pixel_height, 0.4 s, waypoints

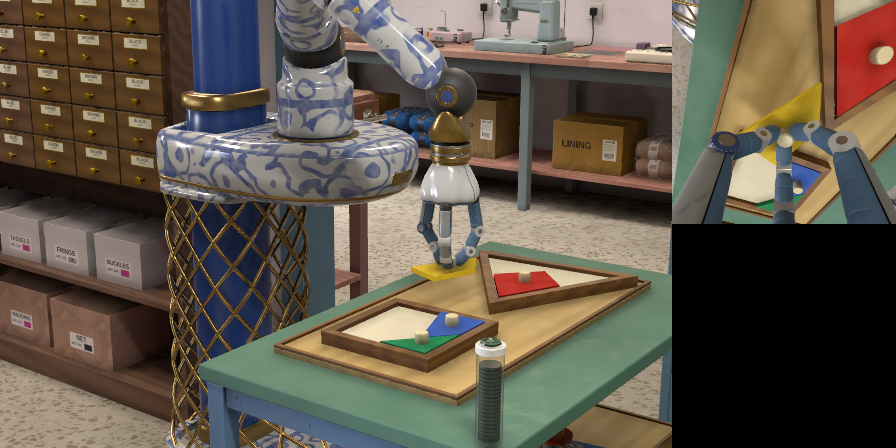R 165 491 1633, 0 100 -1, 72 0 -69, 12, tips 0 -13 145, 14 8 146, -11 7 146. Base. Camera 578, 0 26 97, 100 1 0

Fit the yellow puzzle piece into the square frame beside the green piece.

R415271087499565501488t500515492i480489487m520489487 B500500500
